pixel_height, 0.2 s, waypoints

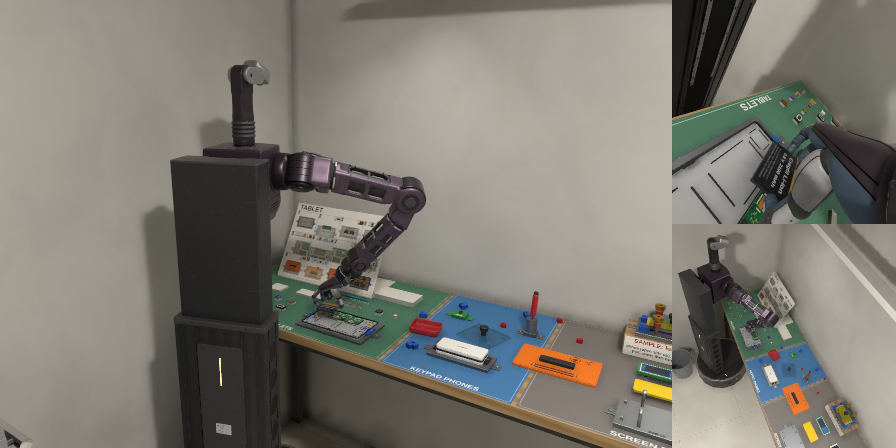R -22 719 1585, 0 100 1, -91 0 40, 36, tips 13 6 96, 13 72 96, 6 38 53, -9 36 47, -18 35 43. Base. Camera 754, 0 27 96, 100 -1 0

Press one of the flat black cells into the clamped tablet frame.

R331311032499503500485t500507499i501493499m500500500r500500500l501500500 B500500500
